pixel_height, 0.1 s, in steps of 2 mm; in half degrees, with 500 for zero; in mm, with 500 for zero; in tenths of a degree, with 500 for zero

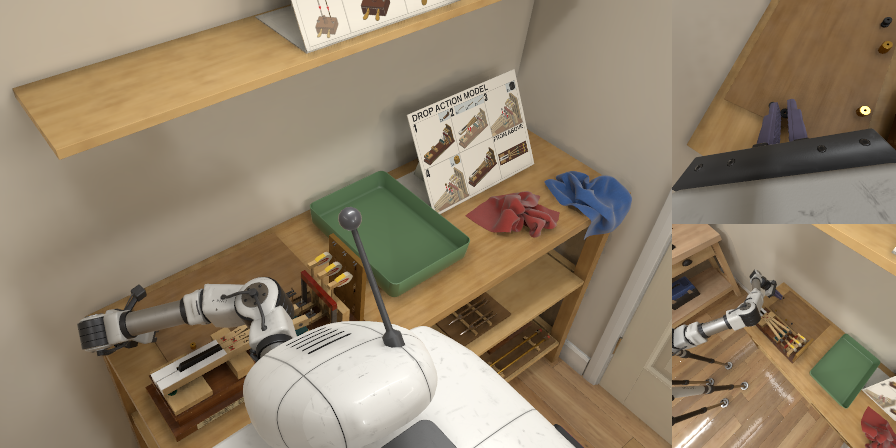R -410 1200 946, 24 70 68, 95 -1 -33, 11. Base. Camera 2093, 1 68 73, 100 -1 0

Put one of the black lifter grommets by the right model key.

R155314459500500500496 B500500500
